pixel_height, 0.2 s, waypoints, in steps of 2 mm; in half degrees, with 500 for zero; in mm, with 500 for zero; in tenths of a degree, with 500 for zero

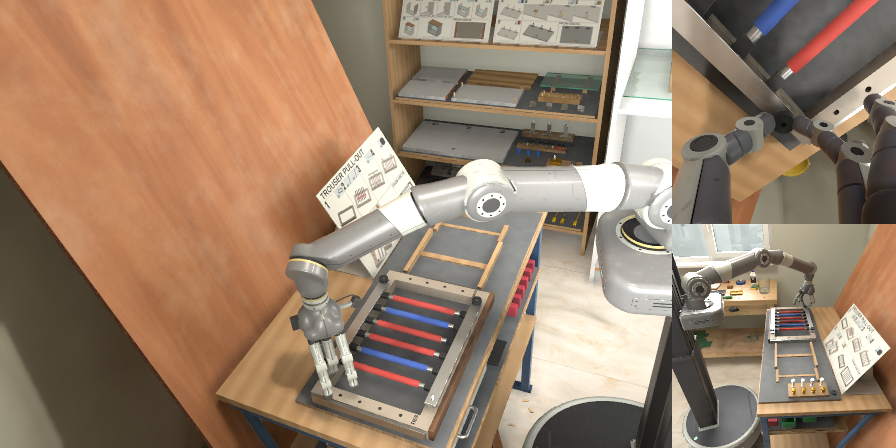R -158 1113 1031, 2 100 -5, 32 -5 -95, 19, tips 0 -22 175, 30 95 176, 0 20 177, -30 96 176. Base. Camera 2060, -7 58 81, 99 12 0

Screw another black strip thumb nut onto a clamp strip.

R327358473501549500486t500511496i500501499m500484494r500500500 B500500500
